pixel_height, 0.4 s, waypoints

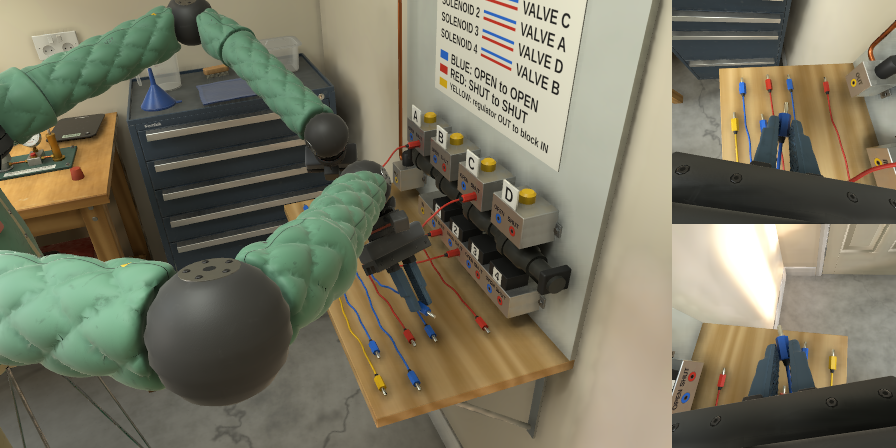R 94 599 684, 37 77 -52, -82 1 -57, 13. L -43 596 1141, 3 77 64, 100 -1 -4, 13. Base. Camera 757, -4 54 84, 100 7 0

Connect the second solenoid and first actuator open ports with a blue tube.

R394259181499447501487 L338155207500551500487 B500500500
